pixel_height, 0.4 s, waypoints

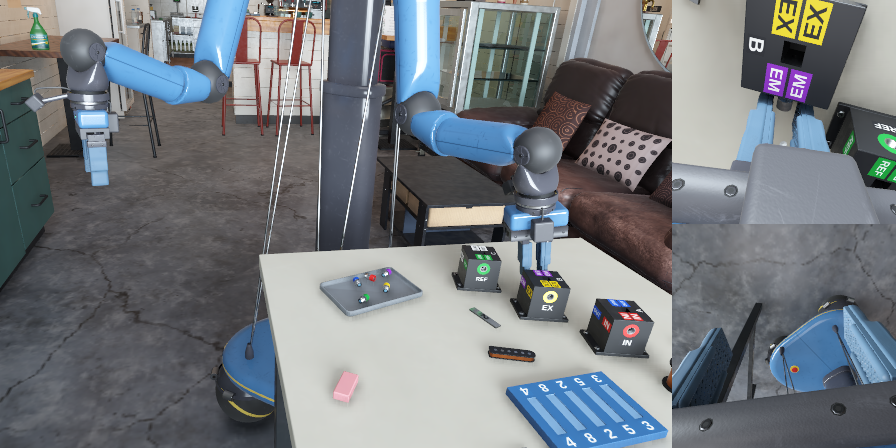R -450 314 925, -1 100 -5, -51 4 86, 94. L 380 409 787, 19 98 0, -98 18 3, 19. Base. Camera 463, 2 40 92, 100 -6 0

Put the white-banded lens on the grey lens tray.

L531269053498501442489 B500500500
